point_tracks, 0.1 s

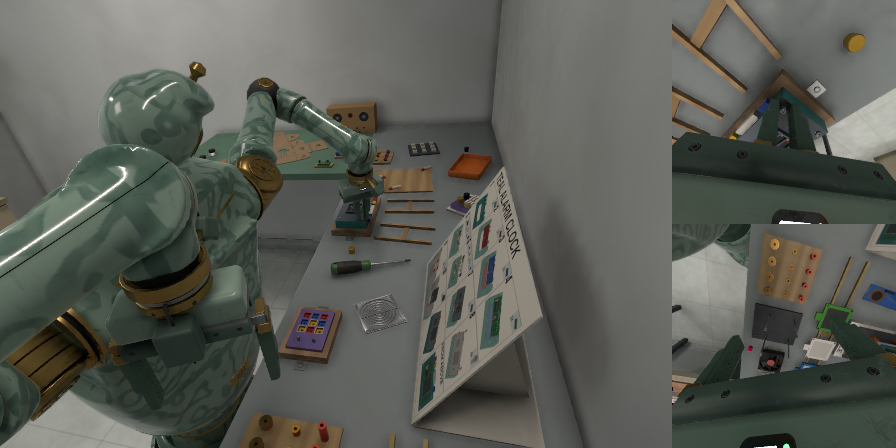R -125 160 393, 11 85 52, 97 -20 12, 110. L 74 -24 1082, 8 77 63, -96 23 -16, 14. Base. Camera 1404, -12 -85 -51
0: (175.6, 290.6, 0.330)
1: (148.9, 394.4, 0.385)
2: (276.3, 362.9, 0.400)
10: (359.3, 179.0, 1.006)
11: (355.4, 216.0, 1.079)
12: (366.7, 213.3, 1.085)
base: (0.000, 0.000, 0.000)

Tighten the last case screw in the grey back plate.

0: (175.8, 290.7, 0.330)
1: (149.1, 394.4, 0.385)
2: (276.4, 362.9, 0.400)
10: (357.8, 177.0, 1.016)
11: (355.3, 215.7, 1.081)
12: (366.5, 213.0, 1.086)
